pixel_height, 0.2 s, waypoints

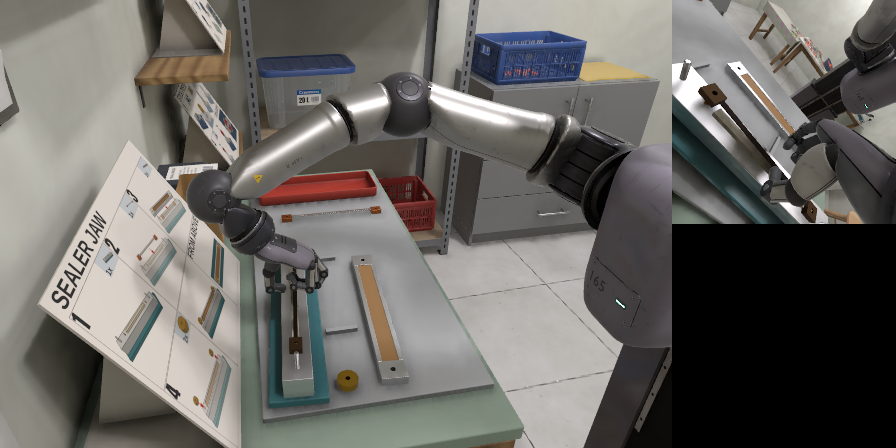R -65 462 584, 0 100 0, 99 0 10, 17, tips 14 19 90, 14 60 92, 5 37 62, -8 34 55. Base. Camera 544, -1 51 86, 100 1 0

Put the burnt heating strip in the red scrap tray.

R296296073500502500496t500503500i500496499m500499499r500500499
